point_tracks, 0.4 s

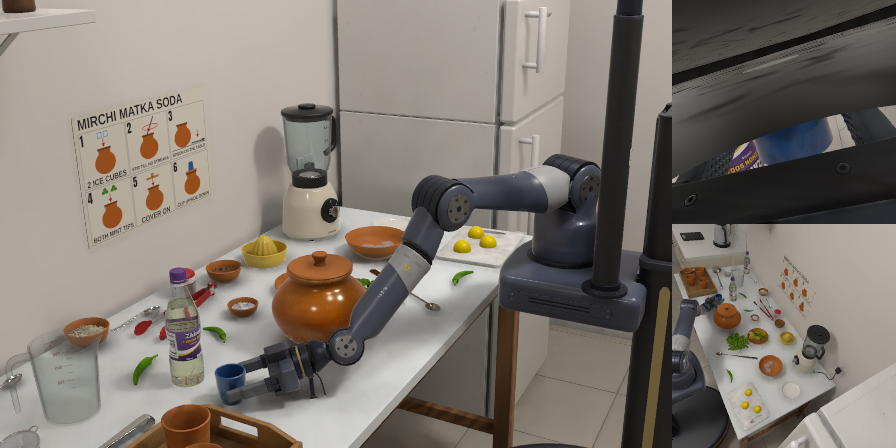R -195 300 1520, -95 29 -9, 18 32 -93, 75. Base. Camera 817, -3 -94 -33
0: (292.4, 363.2, 1.531)
1: (229.5, 370.4, 1.565)
2: (232.8, 395.8, 1.476)
base: (0.000, 0.000, 0.000)

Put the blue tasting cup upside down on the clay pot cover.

0: (292.0, 364.0, 1.531)
1: (229.5, 374.5, 1.553)
2: (232.0, 393.0, 1.488)
